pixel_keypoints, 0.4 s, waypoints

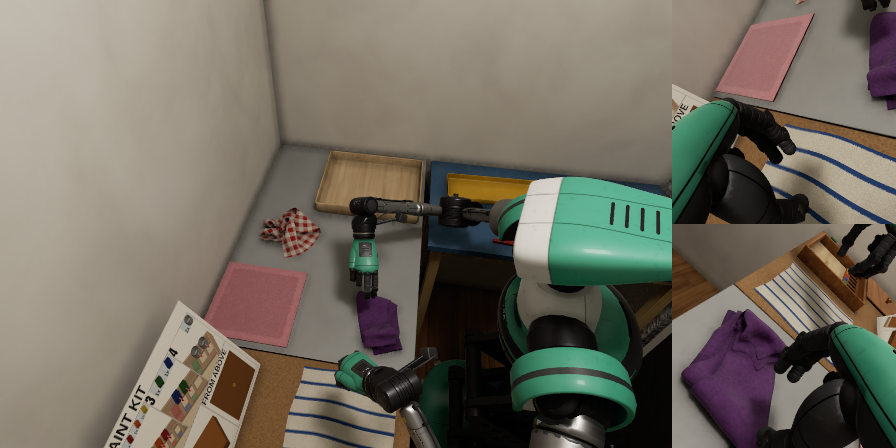R 92 170 1173, 1 79 61, 0 61 -79, 50, tips 15 14 124, 24 79 125, 6 79 126, -10 40 66, -22 39 60. L 54 346 925, 1 67 74, 63 57 -53, 36, tips 15 -21 124, 24 -73 125, 6 -73 125, -10 -40 66, -21 -39 59. Base. Camera 1861, 0 -68 -73

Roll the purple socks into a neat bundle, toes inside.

R543567542541599540534626539t500500500i500500500m500500500r500500499l500500500 L526699500531748502516722498t500500500i500500500m500499500r500500501l500500500 B500500500
